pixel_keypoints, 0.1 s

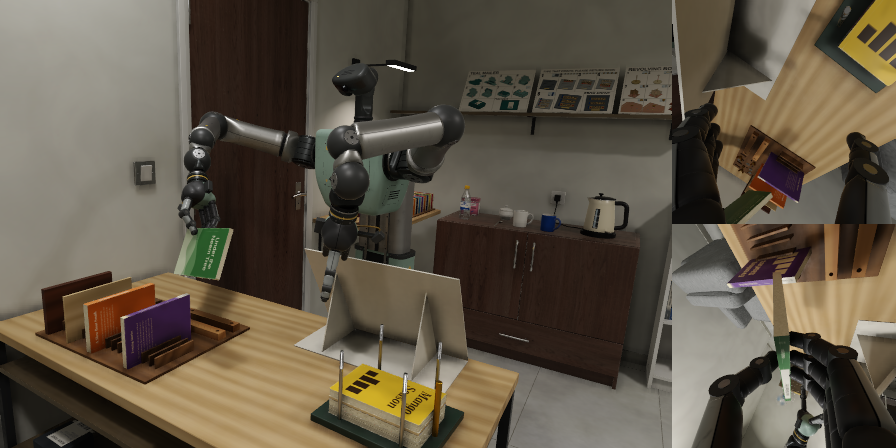R -368 18 1266, 15 86 -48, 64 29 71, 6, tips 0 -12 144, 23 11 146, 0 11 146, -23 11 146. L -12 110 1067, -17 84 51, -13 49 -86, 126, tips 0 81 142, 23 -79 144, 0 -79 144, -23 -79 144. Base. Camera 592, 4 -98 -21

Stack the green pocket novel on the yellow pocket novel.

R364453505368506508372509506t500526486i500486494m500487494r500485493 L491496530477587543482529528t500500500i500500500m500500500r500500500 B500500500
